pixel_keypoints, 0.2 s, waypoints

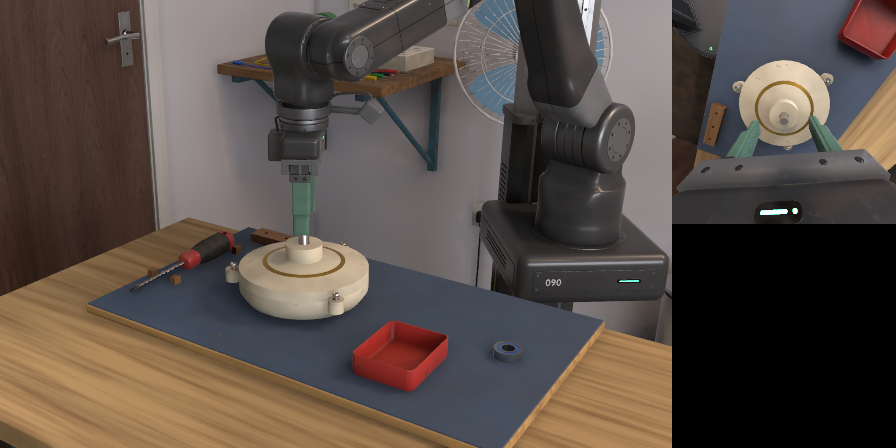R -42 -12 1128, -1 93 37, -6 37 -93, 70. Camera 529, 1 -93 -36

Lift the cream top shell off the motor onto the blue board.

R466357501470470501464506501
